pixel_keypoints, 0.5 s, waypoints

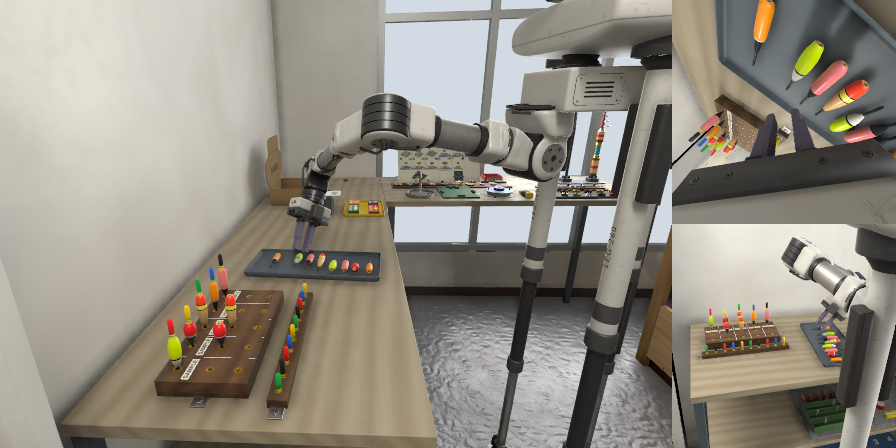R -93 60 1028, -22 96 -20, 74 29 61, 21. Base. Camera 457, -2 -95 -32

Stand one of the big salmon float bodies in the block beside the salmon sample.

R479464562465521566480525548 B500500500
